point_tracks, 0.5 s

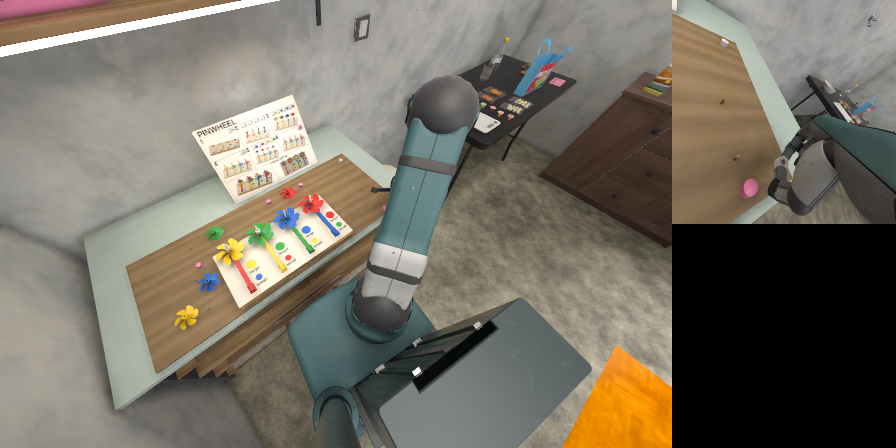R 228 -102 923, 0 55 84, 31 -80 52, 3, tips 18 33 106, 19 59 108, 7 43 67. Base. Camera 752, 0 -55 -84
0: (397.1, 177.2, 0.823)
1: (389.8, 200.2, 0.917)
2: (390.8, 196.1, 0.929)
3: (0.018, 0.033, 0.106)
4: (0.019, 0.059, 0.108)
5: (0.007, 0.043, 0.067)
base: (0.000, 0.000, 0.000)

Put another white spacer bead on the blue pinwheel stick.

0: (367.4, 171.4, 0.784)
1: (363.7, 195.9, 0.879)
2: (363.8, 192.0, 0.890)
3: (0.018, 0.034, 0.105)
4: (0.019, 0.056, 0.107)
